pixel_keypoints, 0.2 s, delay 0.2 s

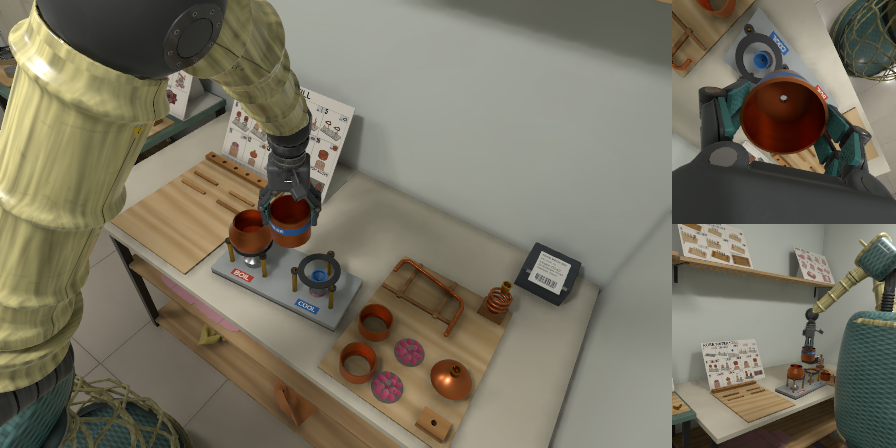R -98 -21 920, -6 69 73, -100 -2 -6, 88. Base. Camera 913, 5 -69 -72

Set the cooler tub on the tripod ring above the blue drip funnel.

R470457534491516530448516531
